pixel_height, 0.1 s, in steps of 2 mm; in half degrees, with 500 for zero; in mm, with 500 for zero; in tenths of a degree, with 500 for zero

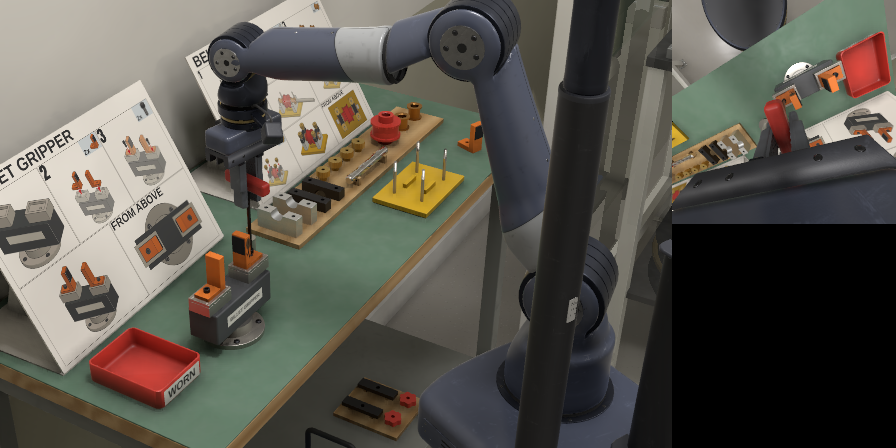R -124 825 1399, 1 100 -1, -66 0 -75, 17. Base. Camera 1934, 0 53 85, 100 -1 0

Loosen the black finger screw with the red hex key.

R247195554500442500483 B500500500
